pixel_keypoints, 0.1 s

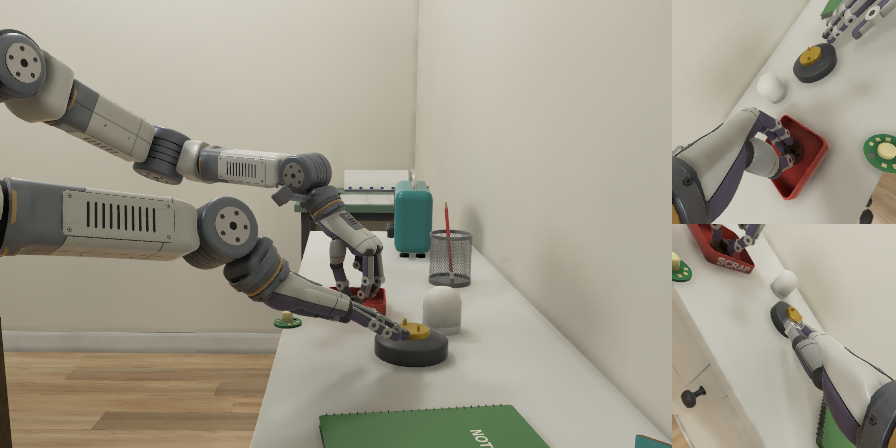R -12 179 764, 17 98 11, 88 -21 43, 30, tips 55 104 75, 27 143 97, 4 153 102, -18 145 97, -40 122 87. L 30 117 1031, -1 99 17, -88 -9 47, 9, tips 15 -34 124, 24 -59 125, 6 -58 125, -10 -43 56, -22 -42 50. Base. Camera 318, 0 -99 -17

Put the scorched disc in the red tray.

R472575500473724501506707499t500500500i500500500m500500500r500499500l500502497 L518493499505596503529602495t500511500i500489500m500488500r500501502l501501501 B500500500
